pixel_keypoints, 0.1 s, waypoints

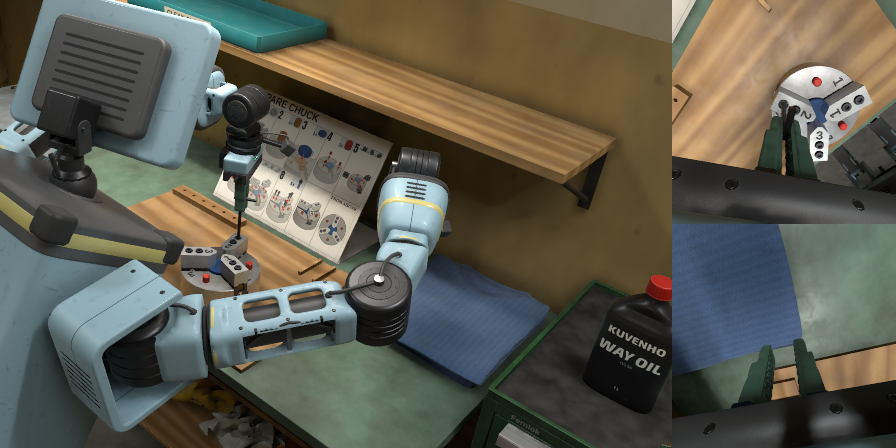R 120 84 1343, -11 86 50, -65 32 -69, 22. L -191 -41 1431, -11 86 50, -18 48 -86, 6. Base. Camera 893, 11 -86 -50

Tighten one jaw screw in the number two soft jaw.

R572483499568558500555570500 L407386501408471505402465497 B500500500
